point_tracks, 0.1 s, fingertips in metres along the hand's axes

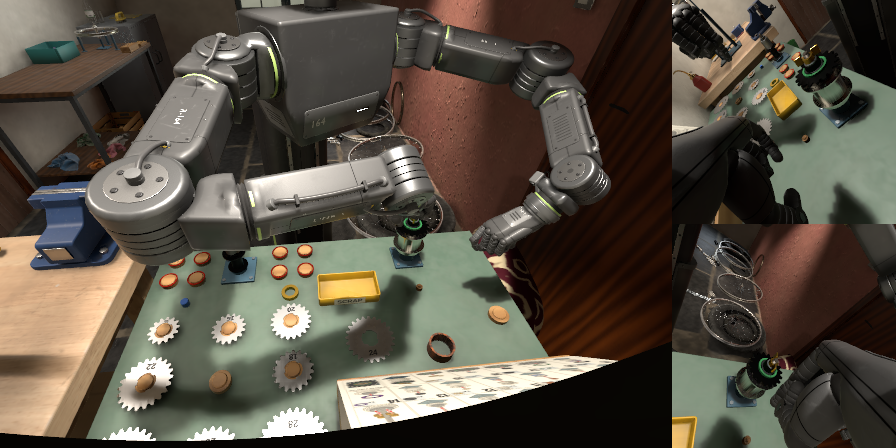R 125 -2 589, 2 68 73, 51 -63 59, 0, tips 18 37 68, 14 40 105, 5 36 62, -8 34 55, -19 33 50. L 324 56 650, 0 75 66, 99 -8 8, 19, tips 14 -18 91, 14 -61 92, 5 -36 62, -9 -33 55, -18 -33 50. Base. Camera 1404, 0 -75 -66
0: (410.7, 171.0, 0.501)
1: (398.4, 225.1, 0.583)
2: (402.4, 218.5, 0.595)
3 thumb: (0.018, 0.037, 0.068)
4 index: (0.014, 0.040, 0.105)
5 middle: (0.005, 0.036, 0.062)
6 ring: (-0.008, 0.034, 0.055)
7 little: (-0.019, 0.033, 0.050)
10: (509.7, 204.6, 0.570)
11: (497.2, 248.5, 0.652)
12: (479.8, 250.1, 0.649)
13 thumb: (0.014, -0.018, 0.091)
14 index: (0.014, -0.061, 0.092)
15 middle: (0.005, -0.036, 0.062)
16 ring: (-0.009, -0.033, 0.055)
17 little: (-0.018, -0.033, 0.050)
base: (0.000, 0.000, 0.000)

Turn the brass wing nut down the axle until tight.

0: (397.8, 177.2, 0.481)
1: (386.4, 235.6, 0.555)
2: (391.9, 229.6, 0.567)
7 little: (-0.018, 0.033, 0.050)
10: (509.8, 204.6, 0.571)
11: (497.2, 248.5, 0.652)
12: (479.9, 250.1, 0.649)
13 thumb: (0.014, -0.017, 0.091)
16 ring: (-0.009, -0.034, 0.055)
17 little: (-0.018, -0.034, 0.049)
